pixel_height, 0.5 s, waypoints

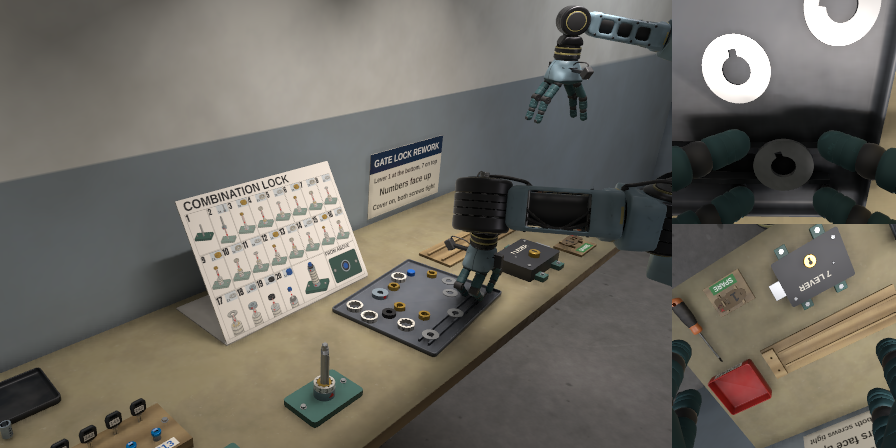R 553 281 1378, 0 100 0, -95 0 -30, 112, tips 19 -66 131, 19 66 131, -19 66 131, -19 -66 131. L 339 656 1125, 0 100 -1, 62 0 78, 34, tips 18 25 110, 19 -26 110, -19 -25 109, -19 25 109. Base. Camera 660, 1 39 92, 100 -2 0

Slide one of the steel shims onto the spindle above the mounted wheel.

R556114379 L475297001500500500484t500492499i500507498m500509501r500491501 B500500500
